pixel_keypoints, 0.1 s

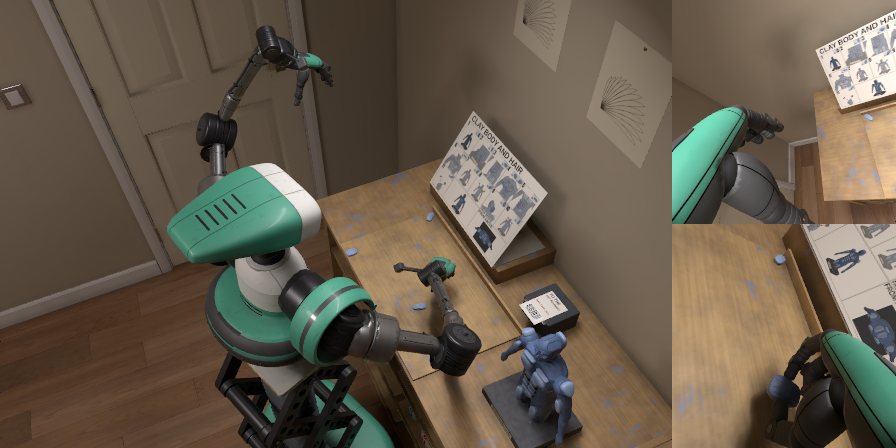R 315 182 1939, 16 64 75, 31 -75 58, 12, tips 18 28 106, 18 65 108, 6 45 63, -10 41 56, -22 42 51. L -60 -358 1684, 9 67 74, -73 54 -41, 96, tips 15 12 123, 21 -106 124, 4 -106 125, -13 -107 122, -28 -104 102. Base. Camera 1633, -9 -67 -74

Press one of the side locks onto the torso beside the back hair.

R598552480604588483606580478t500504498i501493497m500500500r499502499l500499500 L472244500 B500500500
